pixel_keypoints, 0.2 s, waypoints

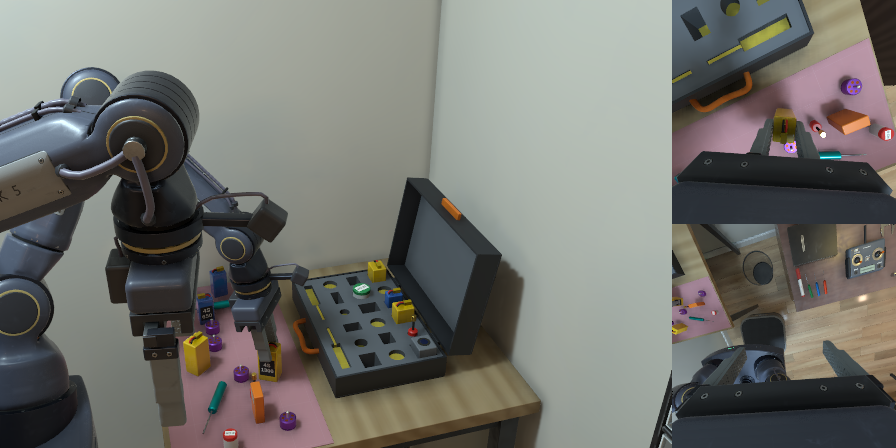R -140 124 640, -1 88 48, 12 47 -87, 110. L -120 220 1283, 16 89 43, -23 46 -86, 29. Base. Camera 1669, 0 -88 -47

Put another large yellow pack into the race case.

R328534499347643499336785499 L421576493432672497439652491
